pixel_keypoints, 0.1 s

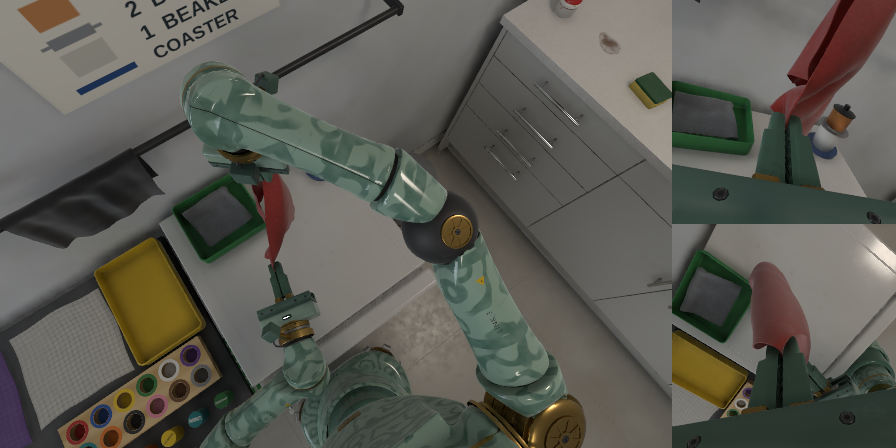R -118 -83 584, 2 21 98, 99 11 -4, 2. L -125 94 736, -34 -86 37, 92 -39 -5, 2. Base. Camera 1795, 0 -31 -95

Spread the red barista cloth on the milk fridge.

R408376499423422499432425499 L456649500445561500434569500 B500500500
